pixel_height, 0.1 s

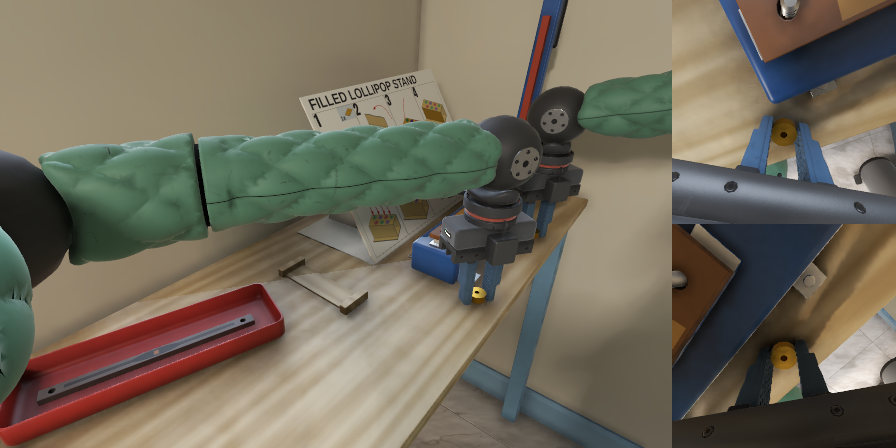R 345 354 615, 0 100 0, 98 0 19, 25. L 188 355 442, -1 100 0, 98 1 19, 25. Camera 369, -2 47 88, 100 5 0

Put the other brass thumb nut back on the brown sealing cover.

R532226022500500500489 L476287022500500500488
